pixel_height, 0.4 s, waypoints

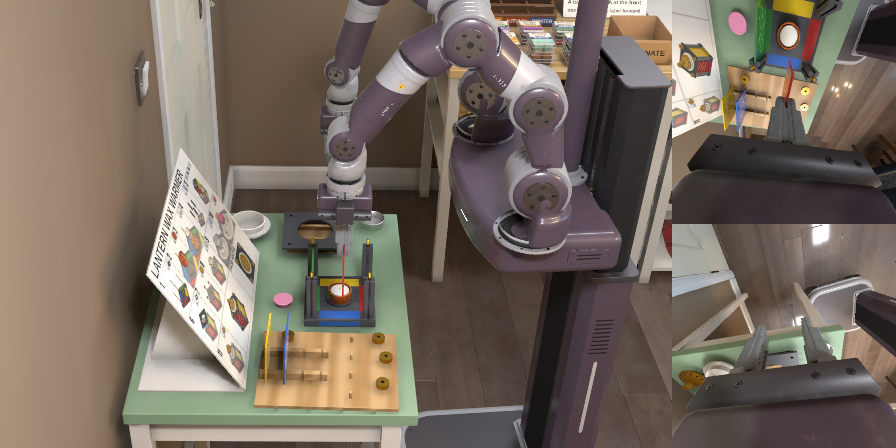R 27 1110 1909, 0 100 0, 100 0 1, 48. L 28 1011 1416, 0 100 -1, 100 0 -1, 2. Base. Camera 1213, 1 56 83, 100 -1 0

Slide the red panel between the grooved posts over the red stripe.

R340157104500500500500 L366213229501500499498 B500500500
